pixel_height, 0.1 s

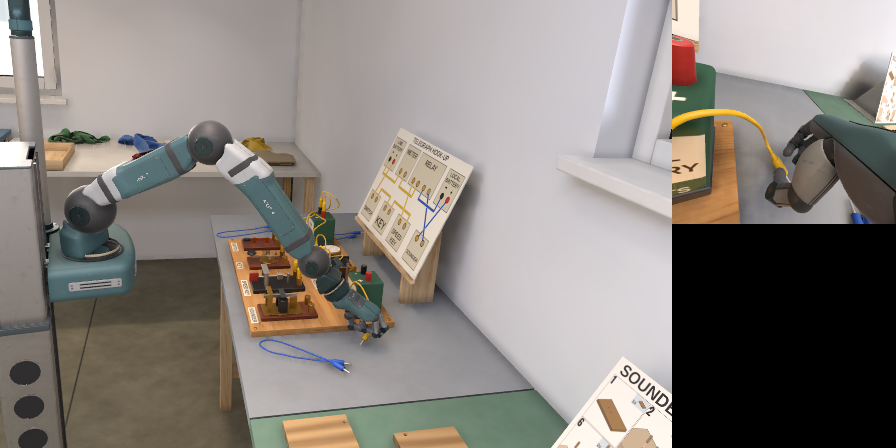R 129 735 1293, 17 95 27, 88 -2 -47, 11, tips 17 28 106, 17 65 108, 7 43 74. Base. Camera 755, 2 33 94, 100 -7 0

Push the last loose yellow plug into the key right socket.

R366336013500500500501t500500500i500500500m500500500 B500500500
